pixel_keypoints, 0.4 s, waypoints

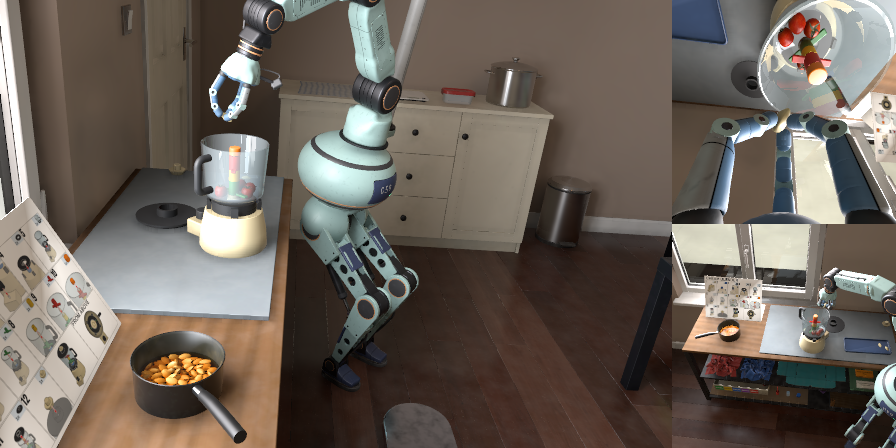R -270 -269 1475, -41 87 29, -27 19 -94, 12, tips 0 -17 146, 10 6 145, -12 6 145. Base. Camera 694, 9 -92 -39

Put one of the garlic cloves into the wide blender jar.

R408305485387371481383371488t500509496i499496499m504493496 B500500500
